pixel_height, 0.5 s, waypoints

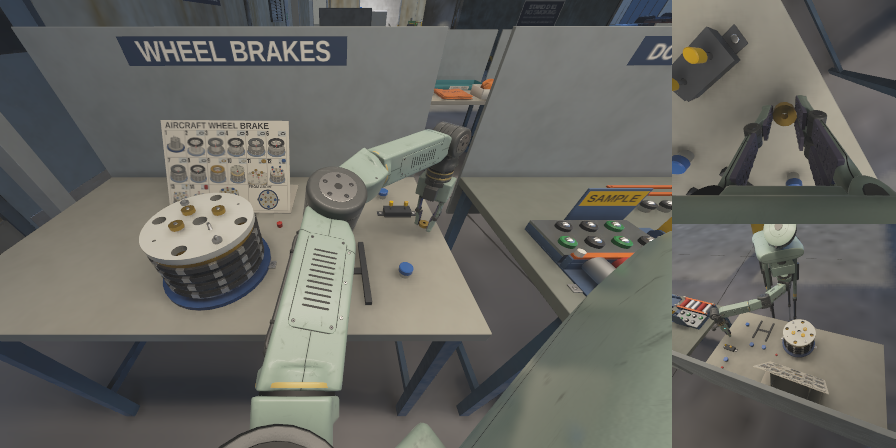R 266 457 558, 0 100 -1, 81 -1 -58, 28. Base. Head -34 40. Camera 510, 0 64 77, 100 0 0

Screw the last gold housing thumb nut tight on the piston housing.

R390211107500429500497 B500500500 E500500
